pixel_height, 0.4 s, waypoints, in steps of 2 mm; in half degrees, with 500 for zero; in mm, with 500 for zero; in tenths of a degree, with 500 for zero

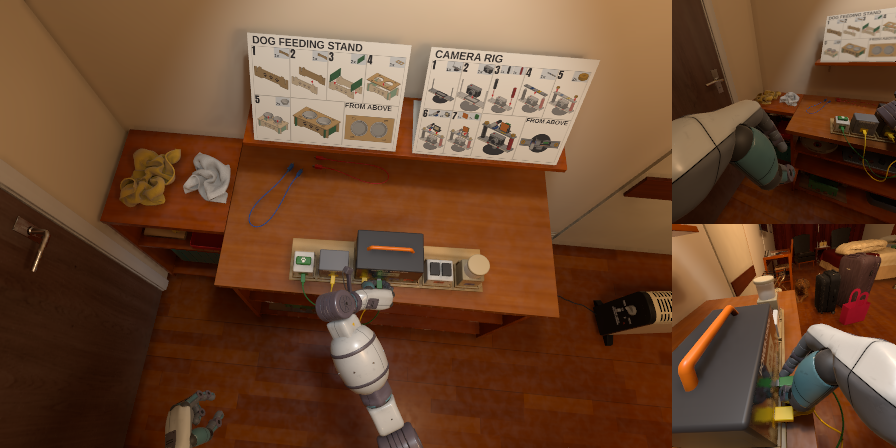R 151 1368 350, 13 80 59, 94 8 -32, 1, tips 14 43 151, 24 74 156, 9 56 79. L -297 1165 -17, 37 86 36, 50 14 -86, 14, tips 21 -34 153, 23 -82 155, 8 -54 93. Base. Camera 2181, 1 93 38, 100 -1 0

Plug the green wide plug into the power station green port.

R378281407495503499499t510516496i503480493m500499501 L212406508500500500500t499500499i500500500m500500499 B500500500
